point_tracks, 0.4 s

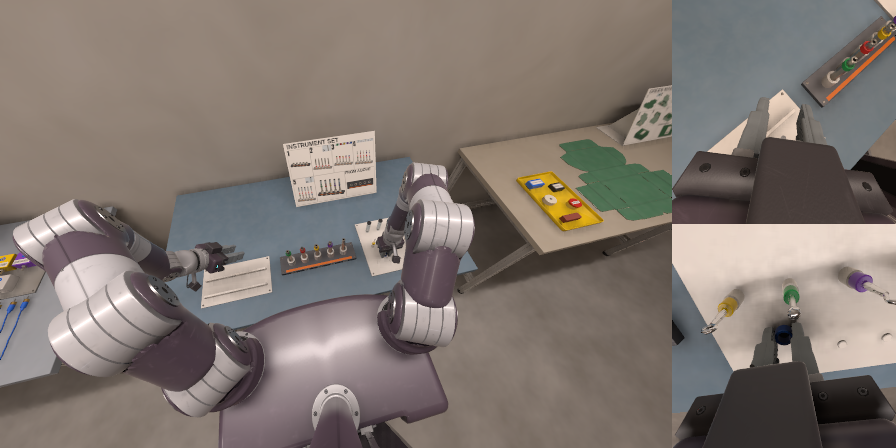R 211 126 958, 0 54 84, 97 -19 12, 19. L -350 99 782, 41 -5 91, 80 50 -33, 34. Base. Camera 890, 0 -54 -84
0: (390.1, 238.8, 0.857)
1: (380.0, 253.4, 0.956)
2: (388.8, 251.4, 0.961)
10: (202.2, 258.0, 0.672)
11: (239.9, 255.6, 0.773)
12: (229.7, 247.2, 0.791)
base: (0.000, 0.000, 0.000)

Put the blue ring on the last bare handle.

0: (387.3, 235.1, 0.837)
1: (379.4, 249.9, 0.937)
2: (384.0, 248.9, 0.939)
10: (202.2, 257.9, 0.672)
11: (239.9, 255.6, 0.773)
12: (229.8, 247.2, 0.791)
